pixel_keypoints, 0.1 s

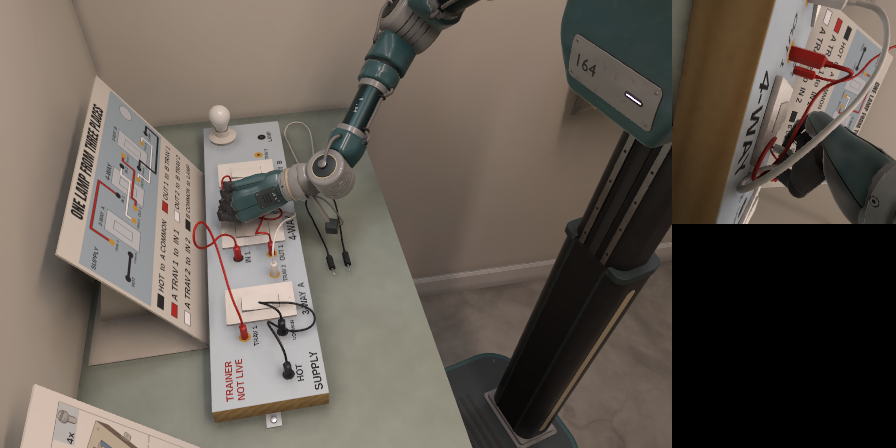R -204 -45 1047, -67 -14 73, -67 53 -52, 0, tips 18 37 105, 19 56 108, 7 45 64, -10 42 57, -22 42 52. Base. Camera 787, 1 -69 -72

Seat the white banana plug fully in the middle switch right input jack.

R429475501398459502388468499t500493502i499507500m500499510r500498507l501497506
